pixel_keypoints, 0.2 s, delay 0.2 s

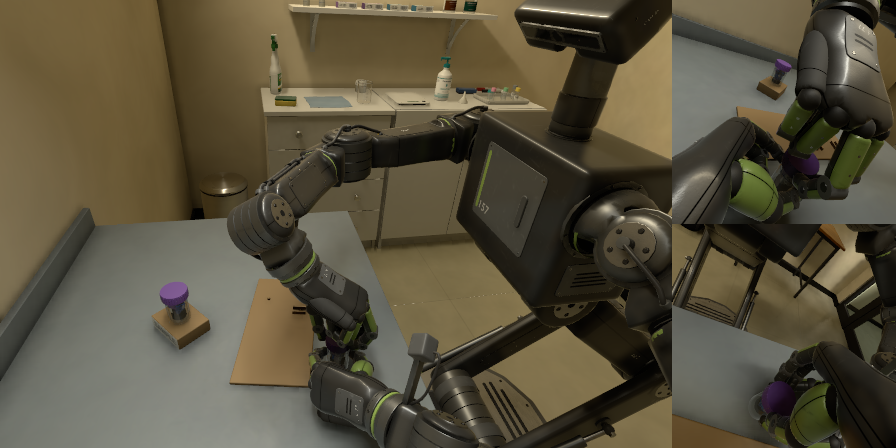R 4 169 578, -5 84 54, 99 13 -11, 32, tips 15 24 124, 24 71 125, 6 71 125, -10 40 59, -21 39 54. L 3 200 589, -1 -8 100, 100 6 1, 17, tips 16 -25 124, 15 -69 125, 7 -45 63, -10 -43 56, -22 -42 51. Base. Camera 1272, 5 -85 -53

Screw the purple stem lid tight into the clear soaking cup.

R506575500490661503512671497t504536486i497482495m500483494r500501497l500501498 L502754500508693500494692500t501477493i504524492m500500500r500500500l501500500 B500500500
